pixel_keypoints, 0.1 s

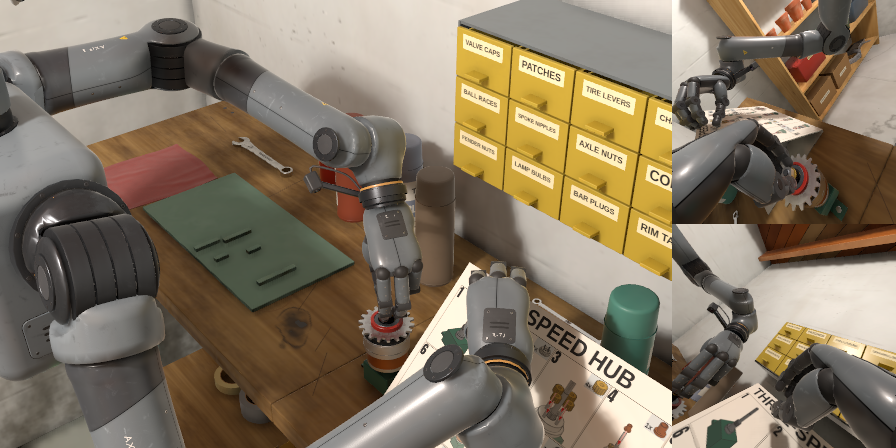R 181 95 1033, 19 2 98, 4 -100 1, 12, tips 17 32 124, 25 61 124, 6 61 124, -14 61 121. L 69 110 1182, 5 84 55, -24 -52 82, 10, tips 17 -33 123, 25 -61 125, 6 -58 124, -14 -42 56. Base. Camera 1780, -5 -84 -54

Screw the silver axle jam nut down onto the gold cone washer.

R648627500t500500500i500500500m500499500r500500500 L546509500548611497548624503t500498500i500502499m500501500r500500500 B500500500
